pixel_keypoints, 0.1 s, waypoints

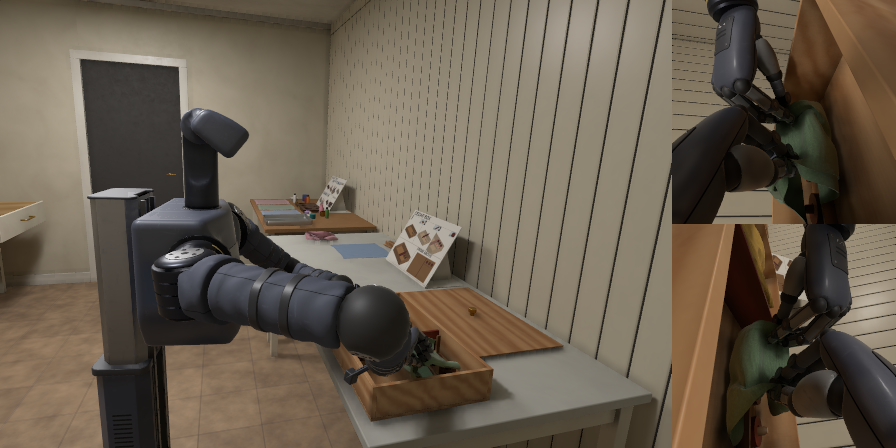R 201 334 968, 64 62 45, -6 -55 83, 0, tips 17 44 125, 22 56 127, 4 49 126, -13 47 122, -28 49 109. L 178 315 1045, 69 68 24, -37 5 93, 0, tips 15 -45 125, 23 -55 127, 4 -53 128, -13 -47 122, -28 -49 109. Base. Camera 605, 4 -98 -21

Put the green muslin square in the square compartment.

R544672493573714494571704494t503536478i496474488m502488493r500500500l500501500 L528639497555682495559684495t505461478i496527488m501516492r500500500l500500500 B500500500
